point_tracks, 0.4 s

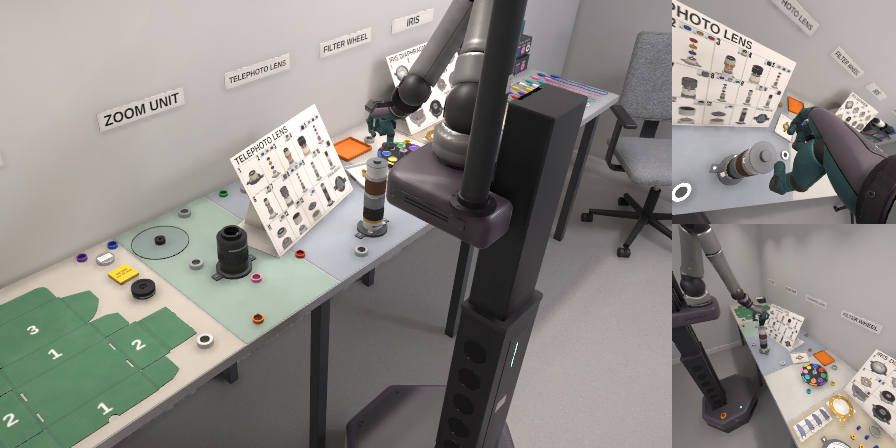R 116 -217 1682, -4 79 61, -44 -56 70, 29, tips 16 16 107, 16 78 107, 6 43 74, -10 41 64, -22 40 58. Base. Camera 1056, 3 -82 -57
0: (381.8, 102.2, 1.609)
1: (382.5, 146.9, 1.665)
2: (373.7, 138.3, 1.699)
3: (0.016, 0.016, 0.107)
4: (0.016, 0.078, 0.107)
5: (0.006, 0.043, 0.074)
6: (-0.010, 0.041, 0.064)
7: (-0.022, 0.040, 0.058)
base: (0.000, 0.000, 0.000)

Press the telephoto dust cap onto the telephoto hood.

0: (382.2, 100.6, 1.607)
1: (382.8, 145.5, 1.663)
2: (374.0, 136.9, 1.697)
4: (0.016, 0.077, 0.107)
6: (-0.010, 0.041, 0.065)
7: (-0.021, 0.040, 0.059)
